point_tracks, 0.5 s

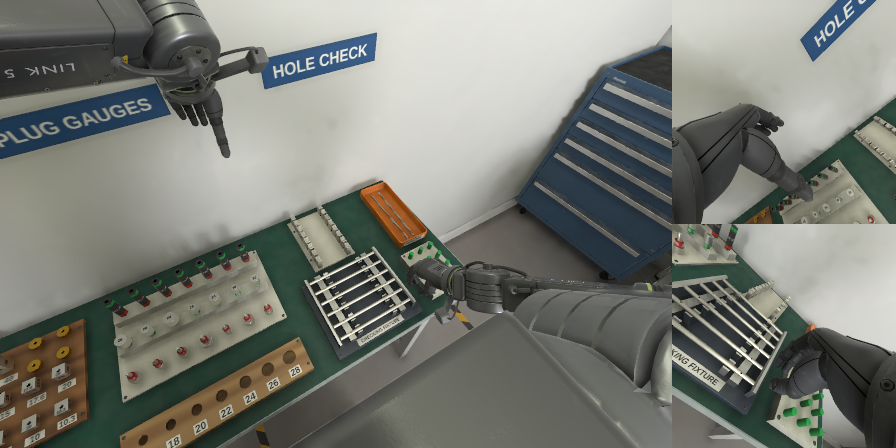R 191 146 692, -5 56 82, -51 -72 47, 14, tips 13 26 105, 20 53 106, 5 53 105, -8 34 55, -18 33 50. L -188 -142 468, 0 62 78, 48 69 -55, 81, tips 13 10 103, 18 -89 104, 3 -90 105, -11 -90 102, -24 -88 86. Base. Head -29 52. Camera 1556, 0 -62 -79
0: (433.3, 262.2, 0.593)
1: (421.5, 291.7, 0.684)
2: (412.1, 279.6, 0.700)
3: (0.013, 0.026, 0.105)
4: (0.020, 0.053, 0.106)
5: (0.005, 0.053, 0.105)
6: (-0.008, 0.034, 0.055)
7: (-0.018, 0.033, 0.050)
10: (185.5, 50.9, 0.374)
11: (224.3, 150.4, 0.440)
12: (207.8, 117.0, 0.495)
13: (0.013, 0.010, 0.103)
14: (0.018, -0.089, 0.104)
15: (0.003, -0.090, 0.105)
16: (-0.011, -0.090, 0.102)
17: (-0.024, -0.088, 0.086)
base: (0.000, 0.000, 0.000)
head: (-0.499, 0.901)

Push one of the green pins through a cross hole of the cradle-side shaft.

0: (456.8, 255.4, 0.639)
1: (443.7, 284.4, 0.729)
2: (434.4, 273.1, 0.746)
7: (-0.018, 0.033, 0.049)
10: (185.2, 50.7, 0.373)
11: (224.0, 150.3, 0.440)
12: (207.5, 116.9, 0.495)
